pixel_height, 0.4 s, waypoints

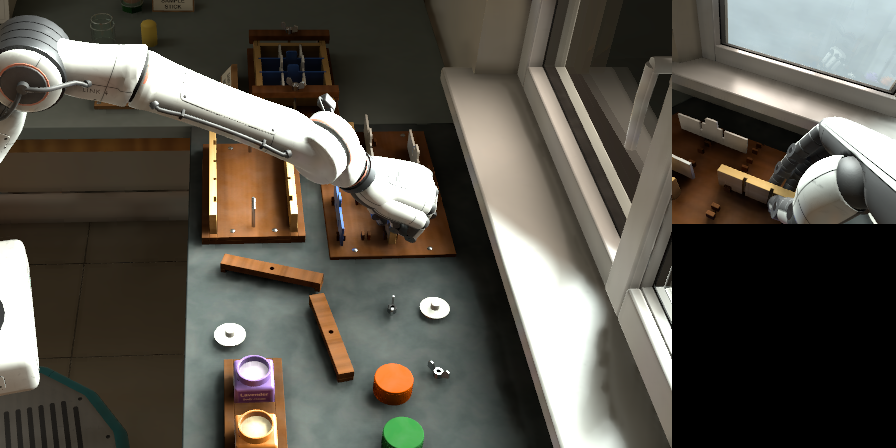R 152 1092 1289, -3 93 37, 100 0 9, 6, tips 22 52 176, 34 79 178, 9 80 178, -14 57 88, -30 56 79. Base. Camera 1131, 4 65 76, 100 -5 0

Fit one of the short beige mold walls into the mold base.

R385190093500510500494t503524491i497486495m499489495r500501495l500501496 B500500500
